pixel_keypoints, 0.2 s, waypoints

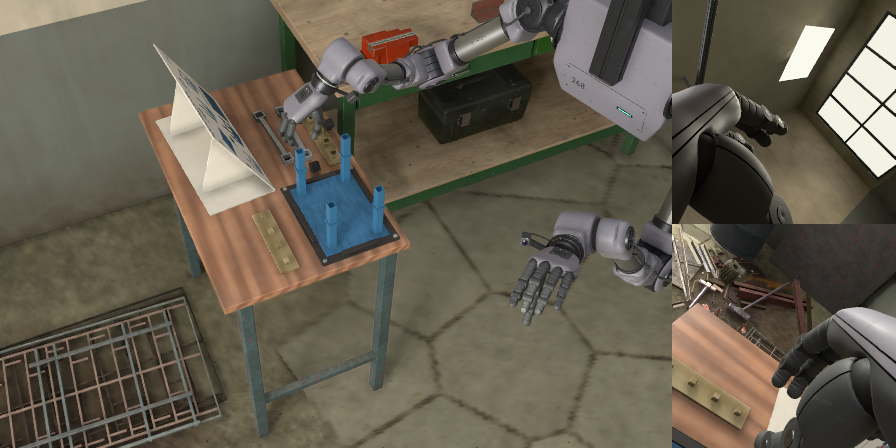R -77 -204 1853, -2 64 77, -90 32 -29, 37, tips 15 20 125, 23 72 125, 5 72 125, -11 40 66, -27 38 59. L 316 147 1306, -42 89 -19, 31 34 89, 96, tips 15 12 123, 26 -105 124, 5 -106 125, -16 -106 122, -40 -102 103. Base. Camera 1569, 1 -65 -76

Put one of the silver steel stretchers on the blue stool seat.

R455307552468356550444367549t500500500i500499500m500500500r500500500l500500500 L712534500689640500682616500 B500500500
